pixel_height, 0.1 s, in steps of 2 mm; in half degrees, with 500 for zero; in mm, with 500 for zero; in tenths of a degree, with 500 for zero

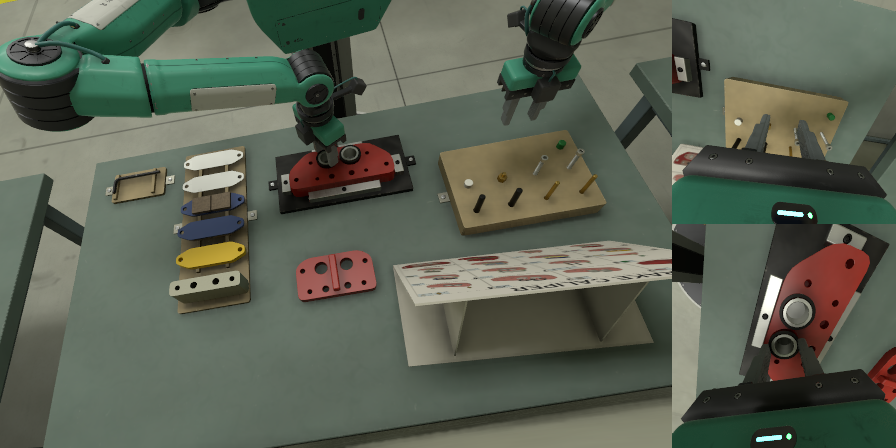R -98 670 518, 0 100 1, 61 1 -79, 41. L 285 593 517, 0 100 0, 99 0 15, 41. Base. Camera 1541, -10 89 45, 99 11 0

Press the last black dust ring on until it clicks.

R325153433 L519114474 B500500500
